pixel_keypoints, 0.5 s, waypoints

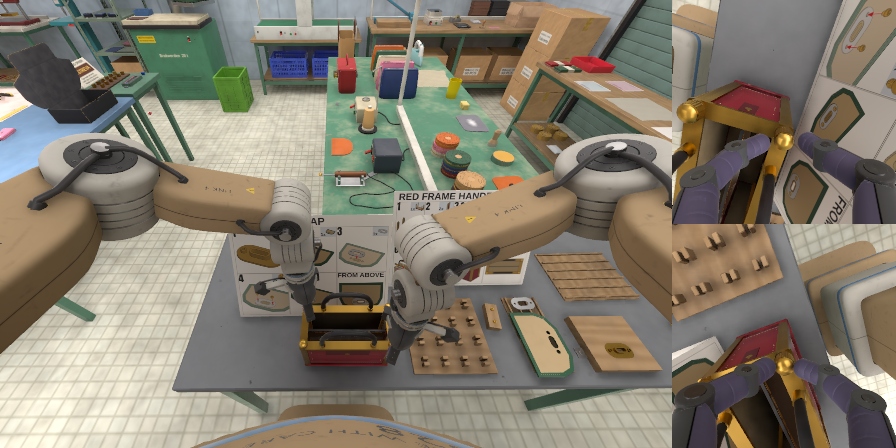R 122 250 540, 0 67 74, -39 68 -61, 14, tips 0 -15 144, 0 16 145. L -70 188 595, 0 67 74, -35 -70 62, 23, tips 0 20 146, 0 -20 147. Base. Head 0 48. Camera 731, 0 -67 -74

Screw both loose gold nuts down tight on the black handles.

R568642500558668492555682508t500500500i500494499 L464581501466606504472635497t500500500i500499500 B500499500 E503500
